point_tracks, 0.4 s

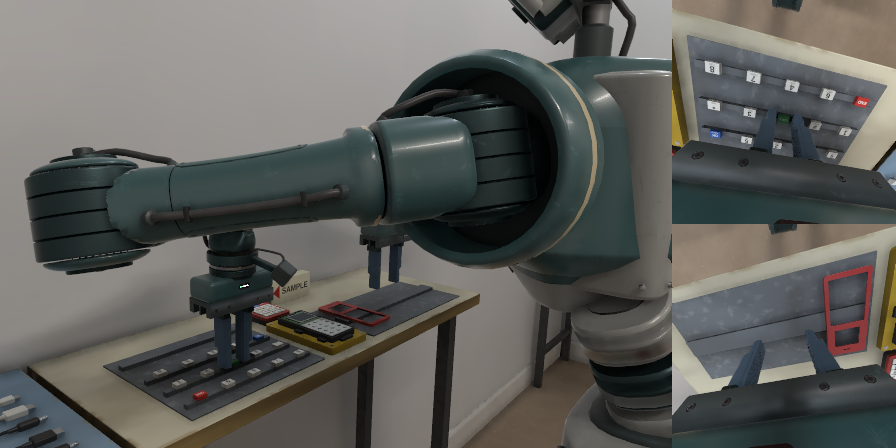R 95 108 1043, -3 99 17, -64 11 -76, 55. L -145 186 754, -2 98 17, -65 12 -75, 21. Base. Camera 341, 2 -98 -17
0: (386.1, 217.6, 1.023)
1: (394.2, 274.4, 1.072)
2: (372.2, 281.8, 1.015)
10: (231.8, 271.9, 0.734)
11: (220.9, 358.5, 0.739)
12: (243.9, 349.8, 0.770)
base: (0.000, 0.000, 0.000)

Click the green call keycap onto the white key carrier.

0: (386.1, 217.4, 1.023)
1: (394.2, 274.3, 1.072)
2: (372.2, 281.7, 1.015)
10: (232.1, 272.0, 0.734)
11: (224.4, 357.4, 0.743)
12: (241.2, 351.0, 0.766)
